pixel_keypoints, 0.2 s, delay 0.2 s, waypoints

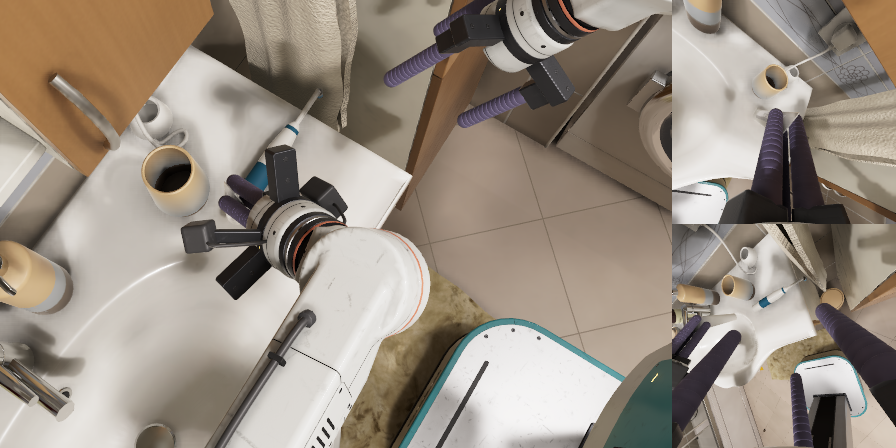R 105 -156 735, -55 19 81, 19 -92 34, 100. L -104 -30 734, -52 -31 79, -6 -91 -40, 10. Camera 912, 0 -27 -96

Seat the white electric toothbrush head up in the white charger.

R644244528554370533585241530 L428550474369476474372502469
